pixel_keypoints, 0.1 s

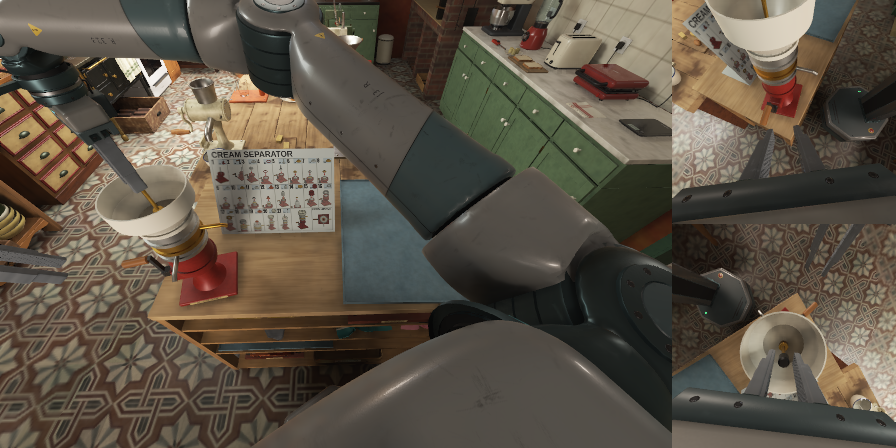R -407 -87 509, 0 63 78, -78 -48 39, 33. L -580 94 527, 40 32 86, 60 62 -51, 36. Base. Head -32 50. Camera 1601, 0 -63 -77

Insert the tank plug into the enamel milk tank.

R252350500304443497290425502 L134549500 B500500500 E500500
